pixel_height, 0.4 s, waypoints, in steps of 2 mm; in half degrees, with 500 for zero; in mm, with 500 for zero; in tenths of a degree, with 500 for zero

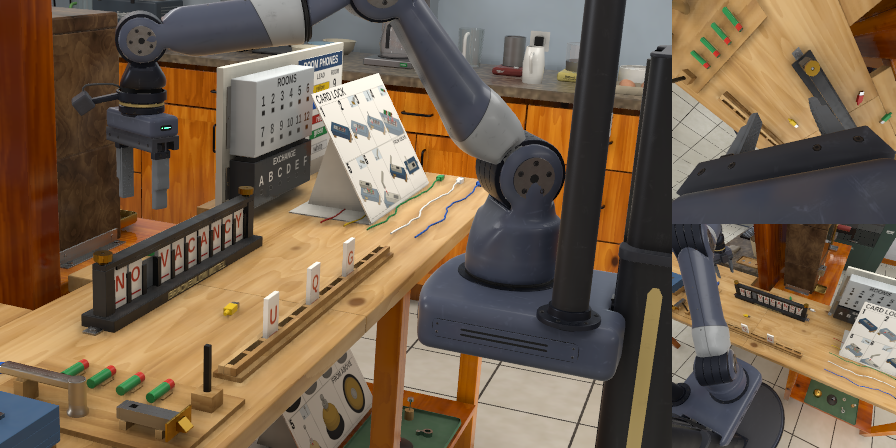R -262 372 1396, 0 100 0, -72 0 70, 70. Base. Camera 1389, 1 28 96, 100 -5 0

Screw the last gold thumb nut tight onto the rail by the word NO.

done
